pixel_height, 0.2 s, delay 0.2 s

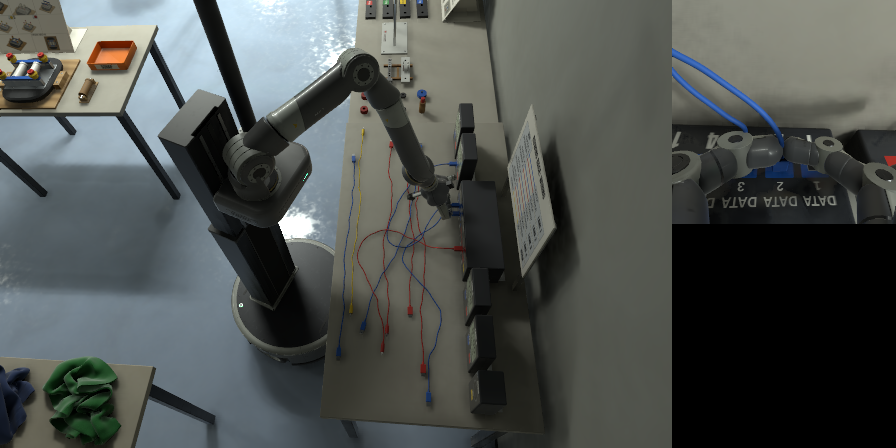R 292 1462 930, 47 88 5, 2 -6 100, 0, tips 0 -13 156, 30 111 168, 0 8 159, -30 112 168. Base. Camera 1507, -7 86 51, 100 8 0

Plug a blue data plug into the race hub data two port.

R445202077501499500509t500496502i500514490m500507501r500511491
